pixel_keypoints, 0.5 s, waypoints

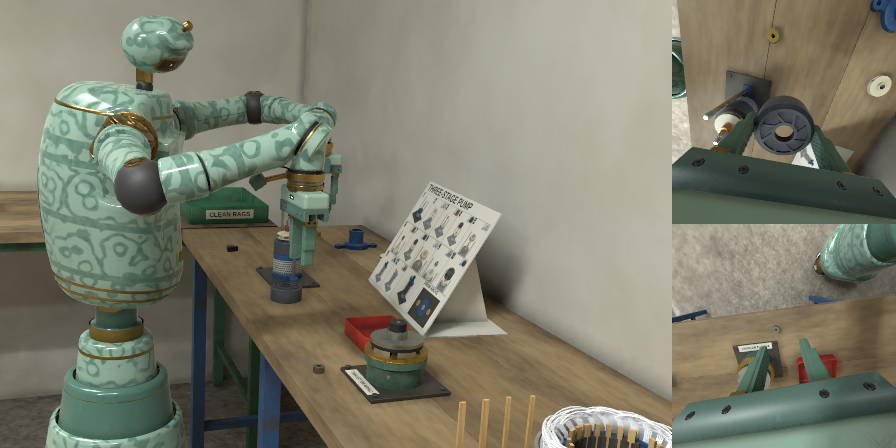R -62 56 1419, -6 98 21, -43 -22 88, 42. L -47 -63 2093, -4 98 21, 94 -4 34, 72. Base. Camera 1412, 5 -98 -20

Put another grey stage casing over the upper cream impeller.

R468447500 L456370471470440471438440472 B500500500
